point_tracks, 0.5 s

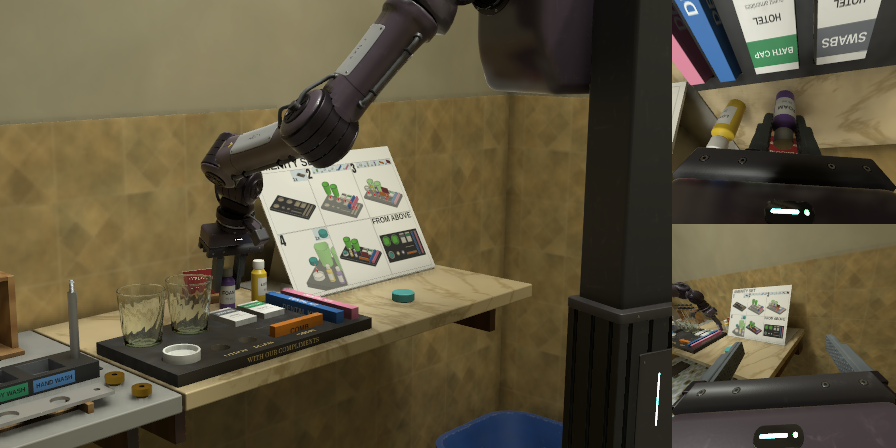R 590 -117 1989, -95 1 30, 30 -14 94, 110. L -205 111 1762, -17 88 44, -85 10 -52, 29. Base. Camera 1290, 0 -98 -18
0: (675.8, 165.6, 1.952)
1: (614.8, 170.2, 1.927)
2: (615.8, 164.8, 2.050)
10: (232.9, 225.5, 1.709)
11: (213.2, 284.0, 1.749)
12: (237.0, 280.6, 1.774)
base: (0.000, 0.000, 0.000)

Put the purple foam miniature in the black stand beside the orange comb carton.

0: (675.8, 165.7, 1.952)
1: (614.7, 170.2, 1.927)
2: (615.7, 164.9, 2.050)
10: (234.4, 205.2, 1.687)
11: (214.7, 264.9, 1.726)
12: (237.2, 261.8, 1.751)
